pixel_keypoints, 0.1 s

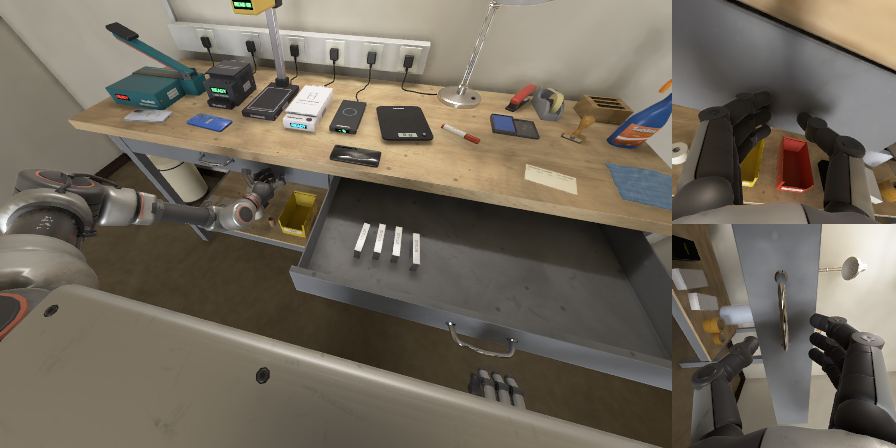R 294 311 440, 26 -78 57, 0 -60 -80, 59, tips 0 -39 145, 23 37 147, 0 38 147, -23 37 147. L -222 -177 825, 29 -66 69, 94 5 -35, 29, tips 0 24 145, 23 -23 146, 0 -23 147, -23 -23 147. Camera 591, 0 -59 -80

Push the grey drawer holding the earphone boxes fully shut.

R656857500636735505660733494t500500500i500500500m500500500r500500500 L423453504447425502433425506t500501500i500500501m500500500r500500500
